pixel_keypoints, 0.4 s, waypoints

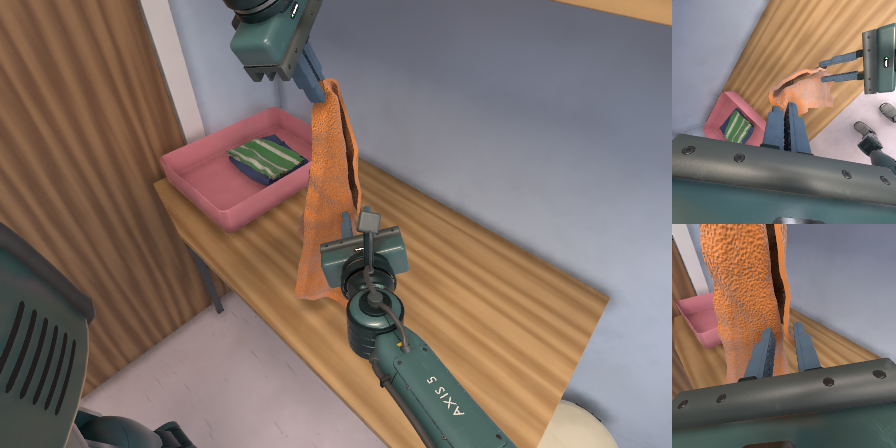R 34 -10 567, -4 -58 82, 96 -24 -11, 23. L -24 -168 446, 35 38 86, -29 91 -29, 4. Base. Camera 1475, 2 -69 -72

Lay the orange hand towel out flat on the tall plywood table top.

R533563503513491502533483504 L430166500476311498484284501 B500500500
